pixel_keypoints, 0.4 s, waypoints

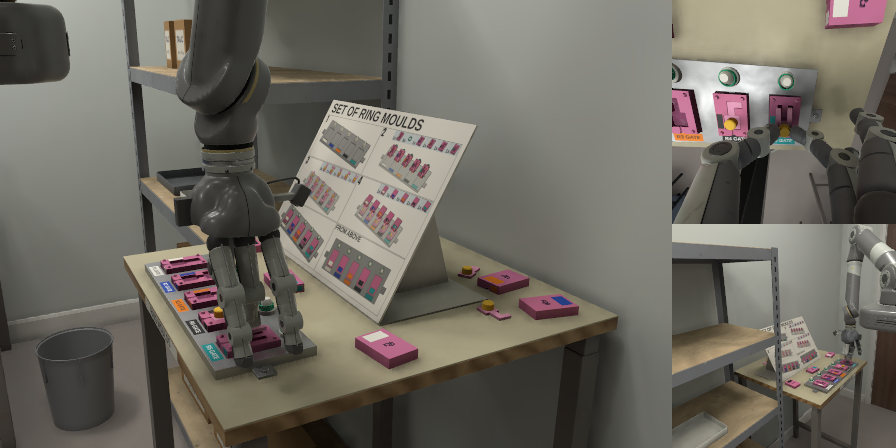R -119 109 758, 2 97 25, 48 21 -85, 12, tips 0 -18 175, 30 95 176, 0 17 178, -30 99 175. Base. Camera 376, 0 -96 -28

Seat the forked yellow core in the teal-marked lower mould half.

R396494501400632495405641507t500506498m500490496r500500500 B500500500
